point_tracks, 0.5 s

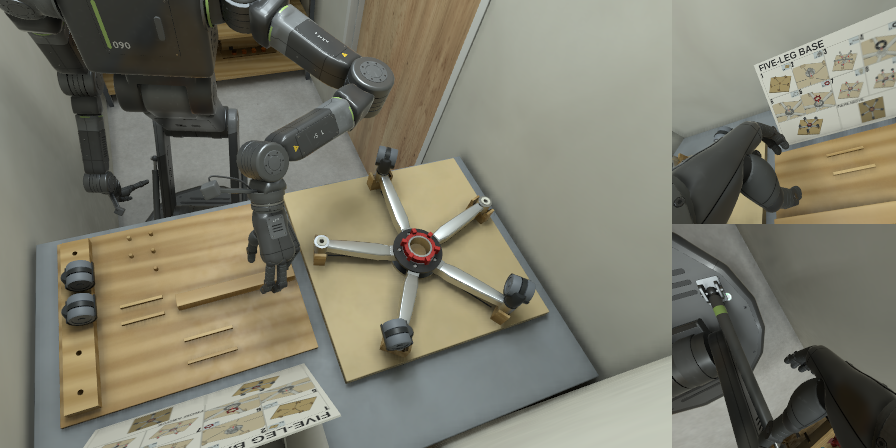R -715 -123 1526, 43 -26 87, -76 41 50, 96, tips 15 -12 123, 21 106 124, 4 106 125, -12 107 122, -28 104 102. L -148 93 827, -33 63 71, -53 -74 41, 56, tips 15 -11 124, 24 -83 126, 6 -82 125, -10 -40 66, -21 -39 60. Base. Camera 1776, 11 -54 -84
0: (105.8, 195.5, 1.422)
1: (144.5, 181.3, 1.497)
2: (127.5, 195.9, 1.555)
3: (0.015, -0.012, 0.123)
4: (0.021, 0.106, 0.124)
5: (0.004, 0.106, 0.125)
6: (-0.012, 0.107, 0.122)
7: (-0.028, 0.104, 0.102)
10: (272.9, 233.3, 0.742)
11: (250.3, 255.8, 0.843)
12: (268.2, 286.7, 0.811)
13: (0.015, -0.011, 0.124)
14: (0.024, -0.083, 0.126)
15: (0.006, -0.082, 0.125)
16: (-0.010, -0.040, 0.066)
17: (-0.021, -0.039, 0.060)
base: (0.000, 0.000, 0.000)

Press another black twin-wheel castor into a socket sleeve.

0: (105.9, 195.5, 1.422)
1: (144.5, 181.3, 1.497)
2: (127.5, 196.0, 1.555)
6: (-0.013, 0.107, 0.122)
10: (273.0, 233.1, 0.742)
11: (250.5, 255.8, 0.843)
12: (268.2, 286.4, 0.811)
14: (0.024, -0.083, 0.125)
base: (0.000, 0.000, -0.200)
